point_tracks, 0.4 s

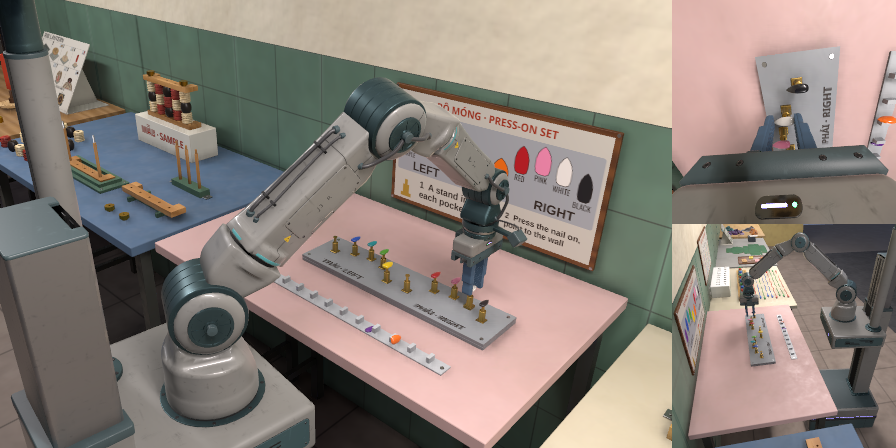R 280 125 1293, 0 89 45, -71 32 -63, 28. Base. Camera 1581, 1 -89 -45
0: (478.2, 232.0, 1.239)
1: (478.5, 279.6, 1.308)
2: (465.2, 288.4, 1.278)
base: (0.000, 0.000, 0.000)

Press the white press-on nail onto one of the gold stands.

0: (478.0, 234.3, 1.241)
1: (474.6, 284.3, 1.301)
2: (469.0, 288.0, 1.288)
